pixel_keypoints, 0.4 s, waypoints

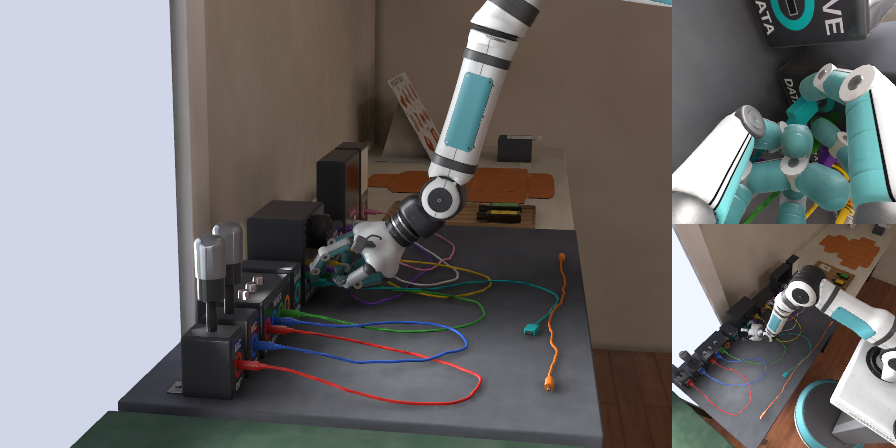R -11 105 1790, -74 59 31, 2 -45 89, 27, tips 0 13 126, 32 -11 146, 19 26 147, 16 -10 104, 22 8 80. Base. Camera 519, 0 -98 -21

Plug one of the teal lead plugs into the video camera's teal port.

R549523501498603498497577503t500515475i499500500m500500500r496493490l498499513 B500500500
